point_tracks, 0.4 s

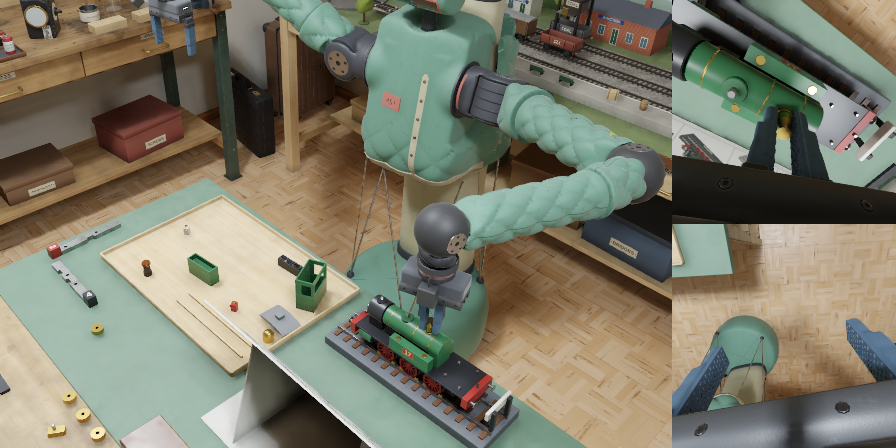R -410 -459 1810, 0 80 60, -79 -37 49, 110. L 167 176 1255, -1 80 60, 89 28 -37, 14. Base. Camera 1047, 1 -80 -60
0: (167.8, -3.4, 1.738)
1: (191.9, 49.6, 1.778)
2: (157.1, 37.2, 1.841)
10: (435.5, 271.0, 1.183)
11: (438.3, 325.7, 1.249)
12: (420.5, 319.4, 1.261)
base: (0.000, 0.000, 0.000)

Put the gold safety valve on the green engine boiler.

0: (167.8, -3.4, 1.738)
1: (191.9, 49.6, 1.778)
2: (157.1, 37.1, 1.841)
10: (435.6, 271.1, 1.183)
11: (441.9, 327.1, 1.247)
12: (417.2, 318.3, 1.264)
